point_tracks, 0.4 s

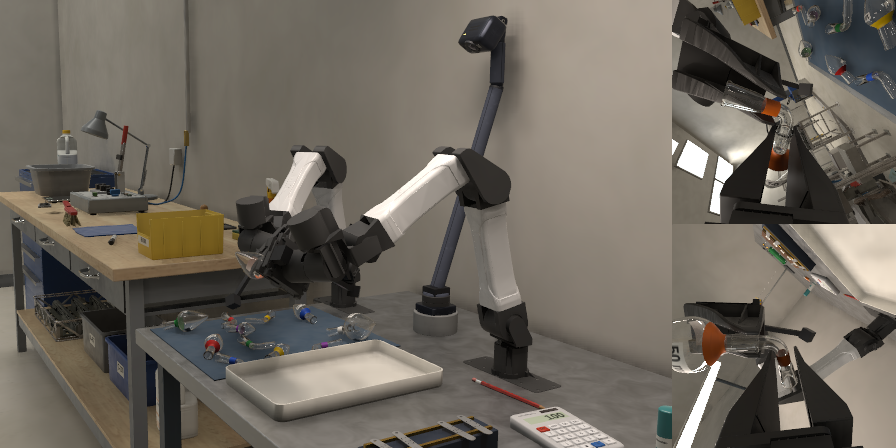R -83 102 1412, 65 18 -74, 45 69 57, 23. L -107 102 1387, -70 7 71, -32 86 -40, 18. Camera 1331, 1 -99 -14
0: (254.1, 262.8, 1.500)
1: (285.0, 269.6, 1.400)
2: (296.0, 284.4, 1.424)
10: (321.5, 276.9, 1.301)
11: (273.3, 287.4, 1.379)
12: (280.6, 269.0, 1.394)

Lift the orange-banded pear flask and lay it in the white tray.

0: (252.7, 262.9, 1.503)
1: (283.5, 269.8, 1.402)
2: (294.4, 284.6, 1.426)
10: (321.5, 276.8, 1.301)
11: (273.7, 286.4, 1.380)
12: (280.2, 269.8, 1.394)
